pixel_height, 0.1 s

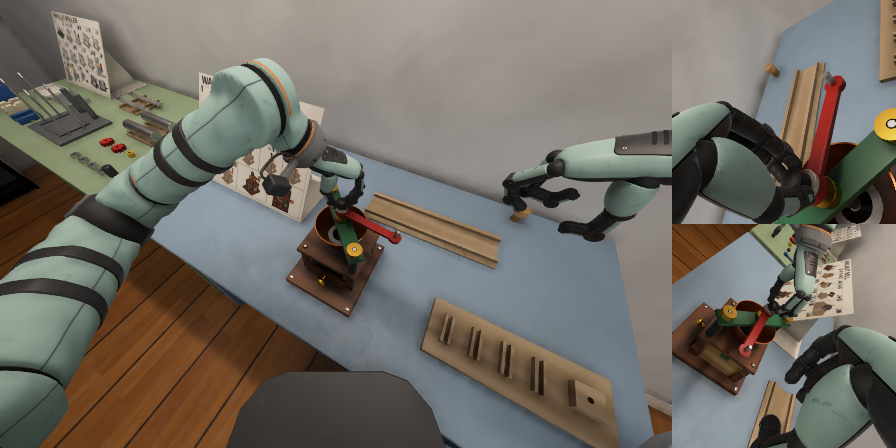R 220 194 150, 0 100 0, -77 0 64, 19, tips 14 17 91, 14 62 91, 5 37 62. L 11 294 270, 1 100 2, -96 1 -26, 13, tips 13 -25 104, 18 -51 105, 4 -51 106. Base. Head 0 43. Camera 515, 0 80 60, 100 0 0

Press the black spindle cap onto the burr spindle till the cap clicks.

R536220321500500500501t499500500i500500500m500500500 L342202217500500500487t500485496i500509497m500508496 B500500500
